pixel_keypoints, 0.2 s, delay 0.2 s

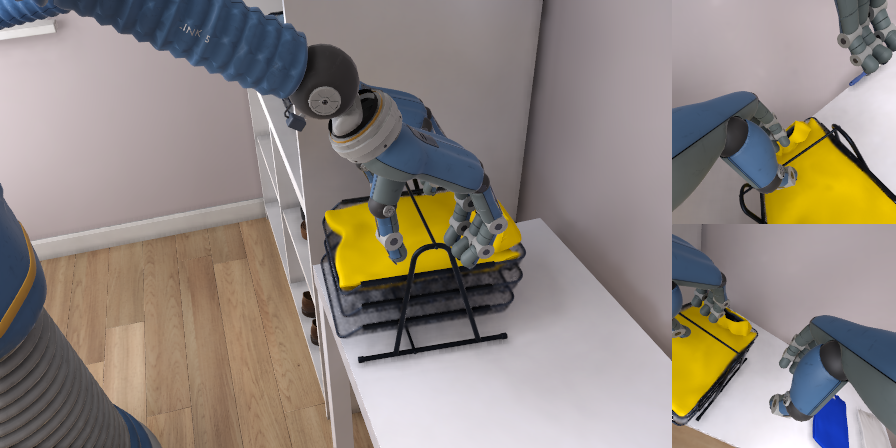R 131 26 930, 5 81 58, 97 -19 17, 61, tips 27 31 198, 37 118 199, 7 118 199, -22 118 194. L 130 -69 1165, 26 77 59, -96 25 10, 46, tips 27 -39 198, 37 -110 200, 7 -110 200, -22 -112 194. Camera 920, -6 -81 -58

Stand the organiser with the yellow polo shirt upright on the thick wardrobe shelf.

R591415501564530501614515500t500500500i500500500m500500500r500500500 L557356500552448500591433500t500500500i500500500m500500500r500499500
